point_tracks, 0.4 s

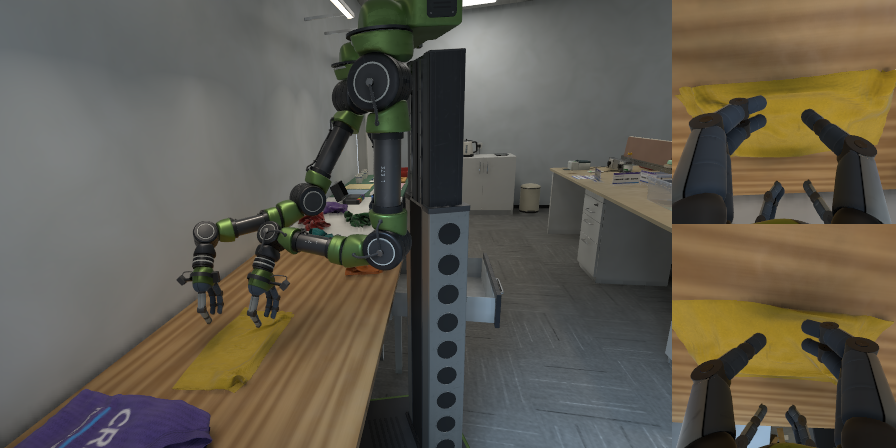R -371 270 1121, 12 96 26, 7 -27 96, 38, tips 0 -28 145, 12 27 147, -12 27 147. L -207 270 1079, 1 96 29, -42 26 -87, 38, tips 0 28 145, 12 -27 147, -12 -27 147. Base. Camera 1411, -6 -96 -27
0: (202.8, 276.0, 1.090)
1: (207.4, 317.8, 1.093)
2: (215.0, 308.1, 1.149)
3: (0.000, -0.028, 0.145)
4: (0.012, 0.027, 0.147)
5: (-0.012, 0.027, 0.147)
10: (260.4, 278.4, 1.045)
11: (257.2, 321.4, 1.054)
12: (269.0, 311.7, 1.105)
13: (0.000, 0.028, 0.145)
14: (0.012, -0.027, 0.147)
15: (-0.012, -0.027, 0.147)
base: (0.000, 0.000, 0.000)

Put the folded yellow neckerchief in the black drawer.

0: (206.0, 293.2, 1.099)
1: (210.8, 334.7, 1.101)
2: (217.7, 324.4, 1.157)
5: (-0.012, 0.027, 0.146)
10: (262.4, 295.7, 1.058)
11: (259.0, 338.1, 1.066)
12: (270.5, 327.7, 1.118)
14: (0.012, -0.028, 0.146)
